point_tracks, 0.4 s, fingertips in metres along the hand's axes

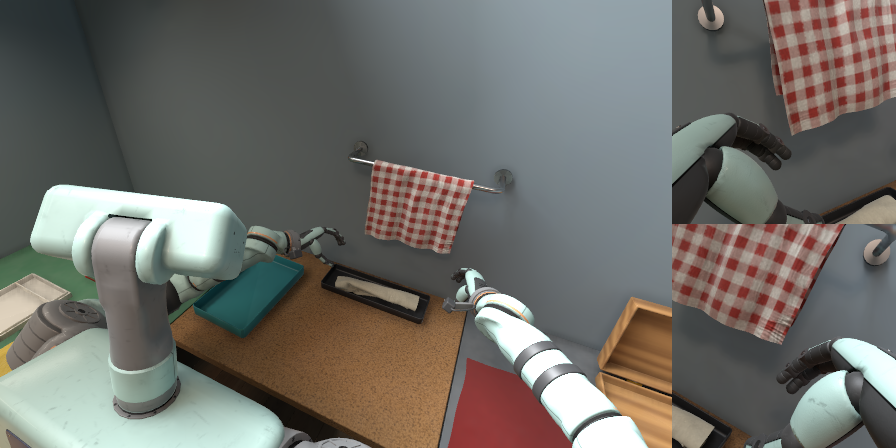R 267 151 787, -26 39 88, 40 -79 47, 52, tips 13 7 105, 18 72 105, 4 72 105. L -1 73 890, 69 60 41, -40 79 -46, 52, tips 13 -7 105, 18 -72 105, 3 -72 105. Base. Camera 1559, 4 -84 -55
0: (486.5, 275.9, 0.681)
1: (448.2, 303.3, 0.770)
2: (456.0, 275.6, 0.804)
3 thumb: (0.013, 0.007, 0.105)
4 index: (0.018, 0.072, 0.105)
5 middle: (0.004, 0.072, 0.105)
10: (300.7, 223.5, 0.841)
11: (328.9, 263.1, 0.873)
12: (340.4, 239.8, 0.907)
13 thumb: (0.013, -0.007, 0.105)
14 index: (0.018, -0.072, 0.105)
15 middle: (0.003, -0.072, 0.105)
base: (0.000, 0.000, 0.000)

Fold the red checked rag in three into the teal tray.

0: (487.9, 271.7, 0.689)
1: (449.8, 297.0, 0.781)
2: (456.6, 273.1, 0.810)
3 thumb: (0.013, 0.012, 0.105)
4 index: (0.018, 0.067, 0.105)
5 middle: (0.004, 0.067, 0.105)
10: (303.4, 221.3, 0.850)
11: (332.0, 259.1, 0.885)
12: (341.8, 239.0, 0.914)
13 thumb: (0.013, -0.012, 0.105)
14 index: (0.018, -0.067, 0.105)
15 middle: (0.003, -0.067, 0.105)
